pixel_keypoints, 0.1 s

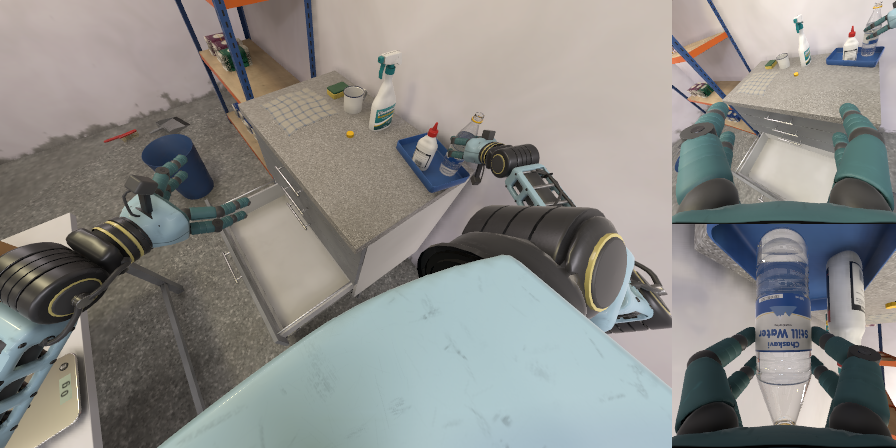R 396 -247 700, -2 -48 88, -100 2 -1, 50, tips 19 -33 130, 19 32 131, -19 32 131, -19 -32 131. L -227 -62 406, 36 -57 74, 83 56 2, 112, tips 19 66 131, 19 -66 131, -19 -66 131, -19 66 131. Camera 1458, 0 -52 -85

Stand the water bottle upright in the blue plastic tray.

R646396513632384511615385512t500511498i500478494m500479495r500522495 L310504500405478499344417499
